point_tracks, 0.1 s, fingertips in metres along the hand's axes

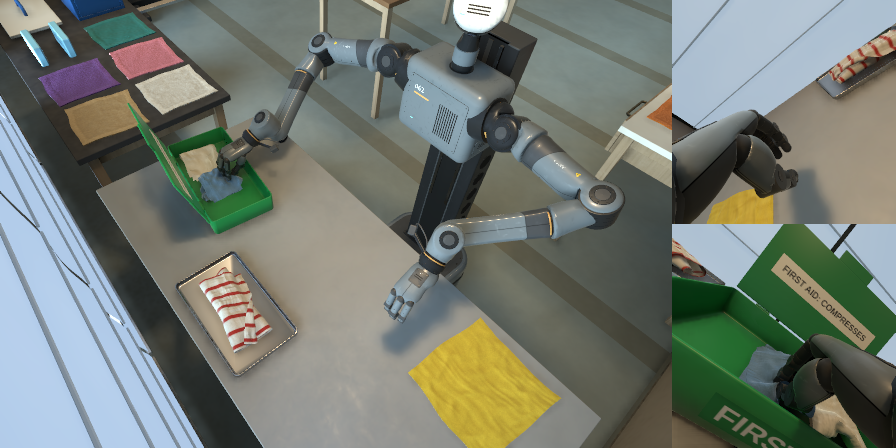R -366 -168 1459, -32 71 62, -78 18 -60, 0, tips 15 38 123, 24 51 125, 6 51 124, -13 52 121. L 157 206 1077, -14 69 71, 65 -48 59, 27, tips 17 -25 123, 25 -68 124, 6 -69 124, -14 -68 121. Base. Camera 1106, 3 -60 -80
0: (234.7, 145.4, 1.384)
1: (231.6, 173.9, 1.465)
2: (226.2, 174.6, 1.453)
3 thumb: (0.015, 0.038, 0.123)
4 index: (0.024, 0.051, 0.125)
5 middle: (0.006, 0.051, 0.124)
6 ring: (-0.013, 0.052, 0.121)
10: (409.2, 275.8, 0.991)
11: (401.9, 298.6, 1.091)
12: (391.5, 309.4, 1.064)
13 thumb: (0.017, -0.025, 0.123)
14 index: (0.025, -0.068, 0.124)
15 middle: (0.006, -0.069, 0.124)
16 ring: (-0.014, -0.068, 0.121)
base: (0.000, 0.000, 0.000)

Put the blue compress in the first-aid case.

0: (234.7, 145.4, 1.384)
1: (234.3, 173.6, 1.472)
2: (223.3, 174.9, 1.447)
3 thumb: (0.017, 0.026, 0.124)
4 index: (0.025, 0.069, 0.125)
5 middle: (0.006, 0.066, 0.124)
6 ring: (-0.015, 0.067, 0.122)
10: (409.2, 275.9, 0.991)
11: (401.9, 298.7, 1.091)
12: (391.6, 309.5, 1.064)
14 index: (0.025, -0.069, 0.125)
16 ring: (-0.015, -0.068, 0.121)
